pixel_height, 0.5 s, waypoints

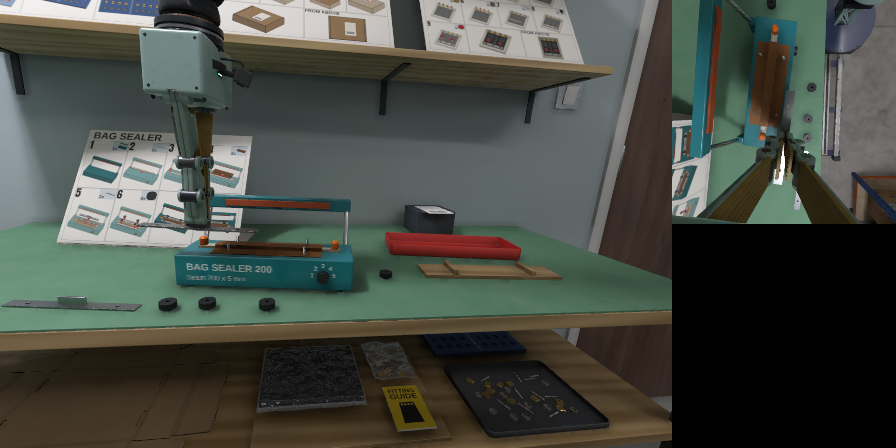R -217 100 494, -2 100 0, 0 0 -100, 3. Base. Camera 237, 1 23 97, 100 -4 0

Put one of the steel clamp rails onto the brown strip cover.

R262208131500500498497 B500500500
